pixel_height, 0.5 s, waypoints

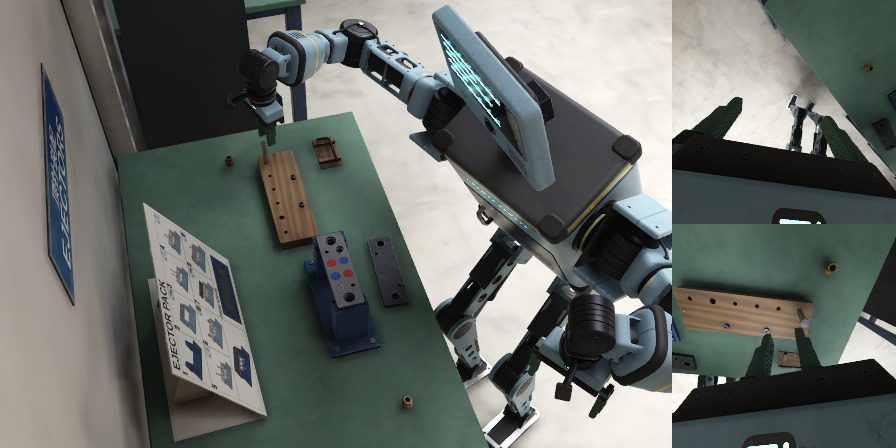R -189 1351 1395, 0 100 0, -57 0 82, 31. L 373 1232 643, 1 100 0, -74 0 67, 110. Base. Camera 1510, -1 77 64, 100 1 0

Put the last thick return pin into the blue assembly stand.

R262133133500500500500 L563388277500501500500 B500500500
